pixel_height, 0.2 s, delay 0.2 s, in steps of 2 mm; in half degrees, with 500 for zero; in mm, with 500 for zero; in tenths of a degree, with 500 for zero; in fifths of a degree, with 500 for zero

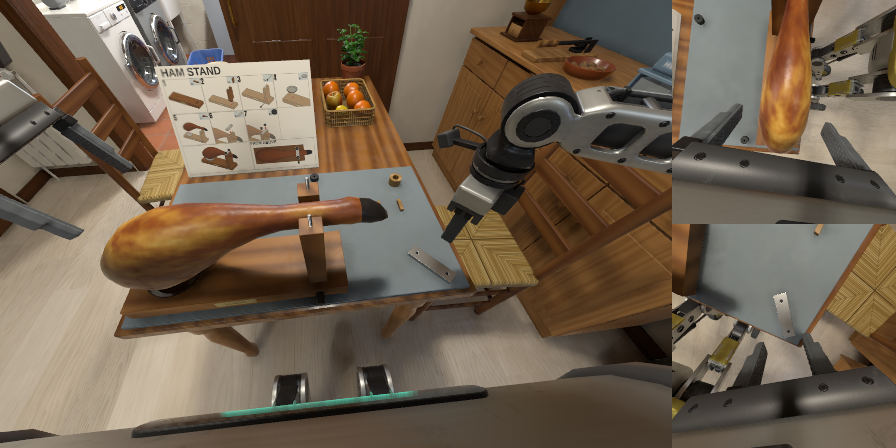R 221 337 251, 0 100 -1, 69 0 73, 50. L -320 220 217, 42 91 1, 2 0 -100, 110. Base. Head -5 53. Camera 1266, 0 80 60, 100 0 0

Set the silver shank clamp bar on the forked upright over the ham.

R439249422500500500500 L095192523 B500500500
